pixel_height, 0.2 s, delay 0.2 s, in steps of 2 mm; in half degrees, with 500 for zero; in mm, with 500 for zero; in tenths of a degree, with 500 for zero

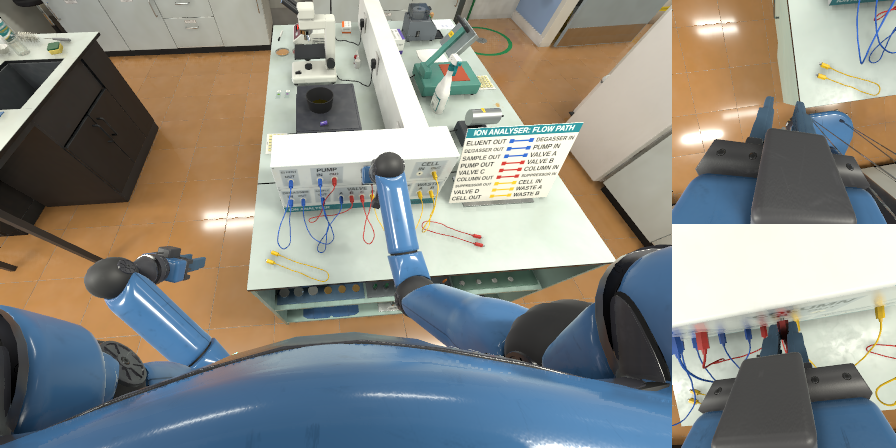R 121 664 559, -5 85 53, 100 1 8, 14. L -387 643 257, 11 86 49, 97 0 -22, 30. Base. Camera 1670, 0 86 50, 100 0 0

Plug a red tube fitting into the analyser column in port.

R370177503499500500486 L193260513500500500500 B500500500
